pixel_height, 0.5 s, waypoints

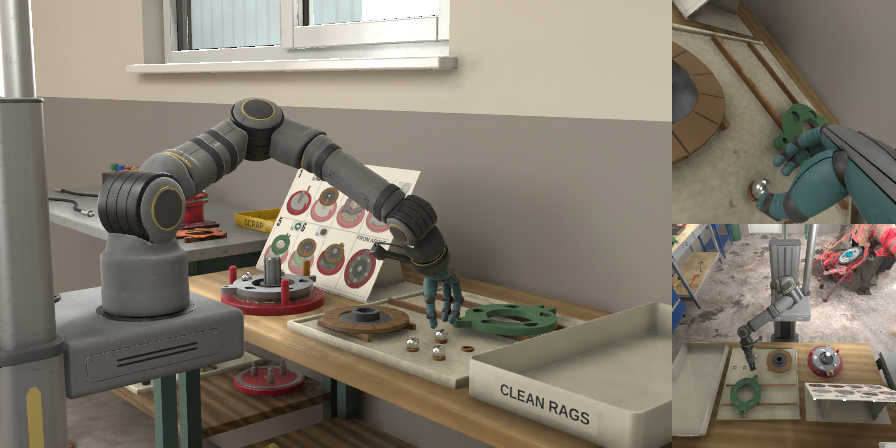R 181 410 1441, 0 100 0, 67 0 75, 30, tips 13 18 105, 20 60 105, 5 61 105. Base. Camera 460, 0 17 99, 100 0 0

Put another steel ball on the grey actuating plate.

R441334021500500500499t500500500i500500500m500500500 B500500500
